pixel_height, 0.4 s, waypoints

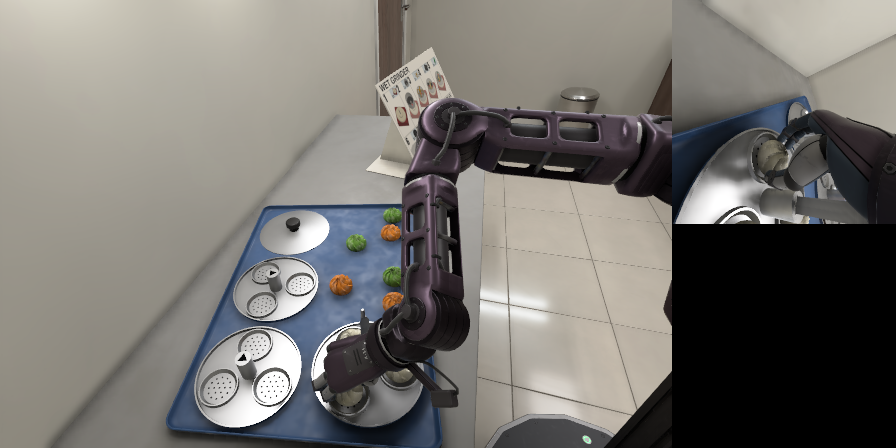R -30 512 272, -10 95 29, -97 -3 -25, 38, tips 13 14 105, 20 66 105, 5 65 105, -8 34 53, -18 33 49. Base. Camera 555, -6 61 79, 100 9 0

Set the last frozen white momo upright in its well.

R347386044500500500497t500502500i500498500m500500500r500500500l500501499 B500500500
